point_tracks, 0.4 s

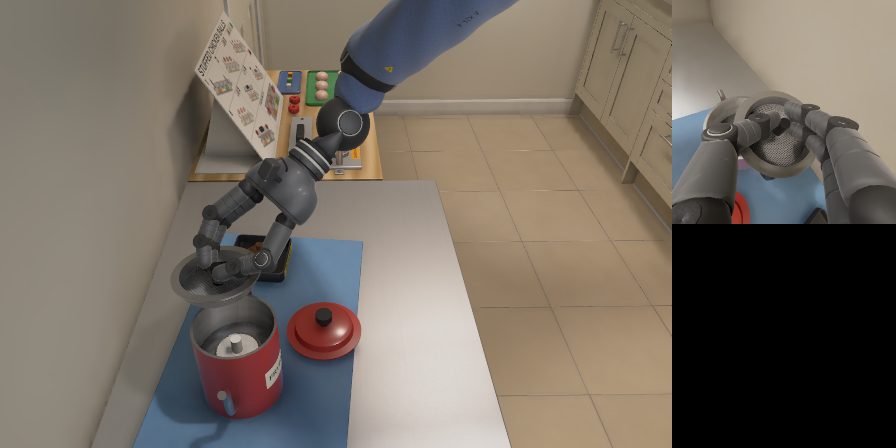R -165 53 765, -67 74 -7, -71 -60 38, 5, tips 0 -16 176, 15 8 177, -15 15 179. Camera 730, 0 -79 -61
0: (274.4, 197.5, 0.773)
1: (221.9, 267.0, 0.760)
2: (210.7, 255.8, 0.769)
3: (0.000, -0.016, 0.176)
4: (0.015, 0.008, 0.177)
5: (-0.015, 0.015, 0.179)

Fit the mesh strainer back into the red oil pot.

0: (291.3, 226.0, 0.735)
1: (234.7, 297.4, 0.728)
2: (225.2, 287.2, 0.735)
3: (0.000, -0.013, 0.176)
5: (-0.015, 0.009, 0.177)
